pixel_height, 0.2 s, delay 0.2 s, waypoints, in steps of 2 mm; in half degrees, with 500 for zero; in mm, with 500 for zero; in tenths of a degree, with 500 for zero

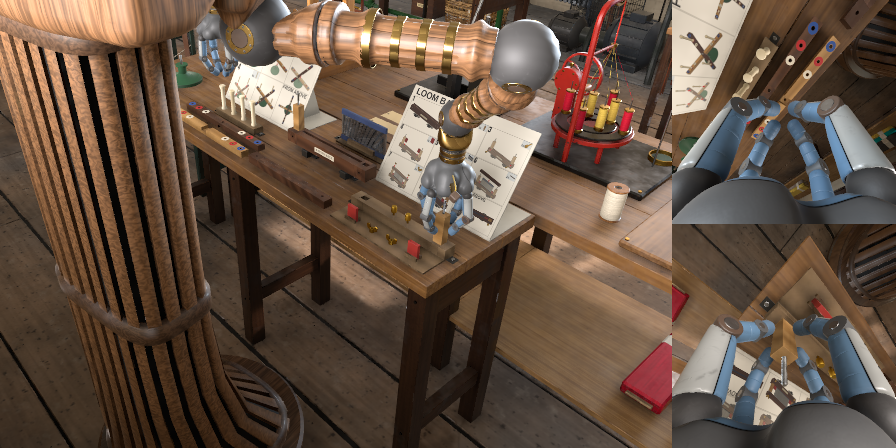R 273 869 1260, -1 100 0, -67 -1 74, 44, tips 0 -32 179, 31 0 179, 0 32 178, -32 0 179. L -352 728 1905, 0 100 0, 55 0 -83, 23, tips 0 22 179, 21 0 178, 0 -21 178, -21 0 178. Base. Camera 1821, 1 57 82, 100 -1 0

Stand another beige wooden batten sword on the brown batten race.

R440228466500501499499t500502500i498500500m500499501r501500501 L222068546499500500501t500500500i500500500m500500500r500500500 B500500500
